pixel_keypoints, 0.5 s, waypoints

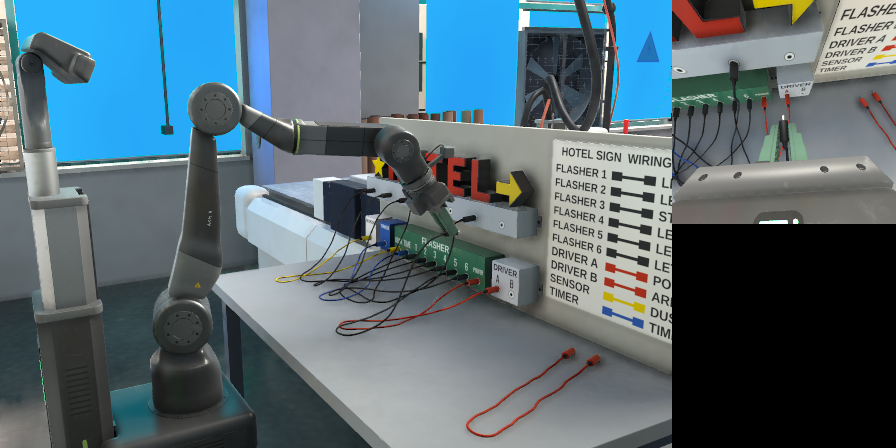R 244 10 1380, 54 74 40, 42 18 -89, 12. Base. Camera 1383, -2 -98 -21

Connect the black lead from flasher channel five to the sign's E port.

R561407594583464588588467597
